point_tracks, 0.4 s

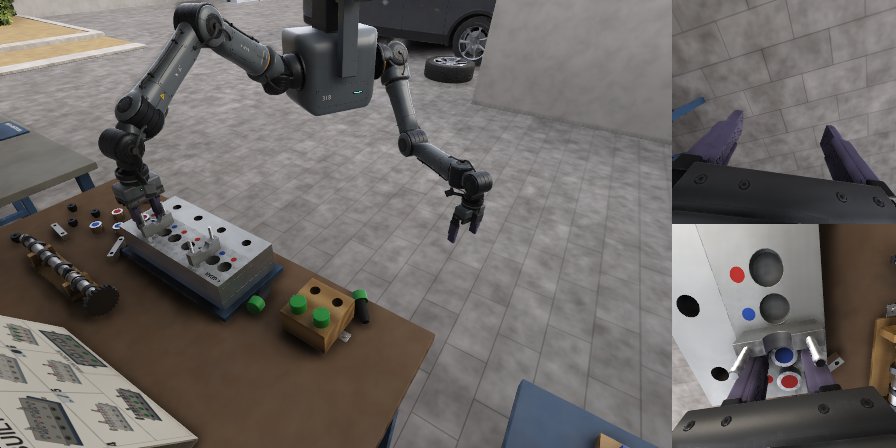R -471 -6 912, -1 79 61, -55 50 -66, 40. L 446 35 1264, -1 79 61, 86 -30 40, 94. Base. Camera 1526, 1 -79 -61
0: (134.5, 179.7, 0.838)
1: (160.6, 214.6, 0.932)
2: (139.3, 226.5, 0.892)
10: (469.8, 204.9, 1.190)
11: (473.0, 228.0, 1.287)
12: (449.6, 238.0, 1.241)
base: (0.000, 0.000, 0.000)

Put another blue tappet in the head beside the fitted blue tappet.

0: (125.9, 156.5, 0.807)
1: (153.6, 195.1, 0.900)
2: (131.2, 206.5, 0.860)
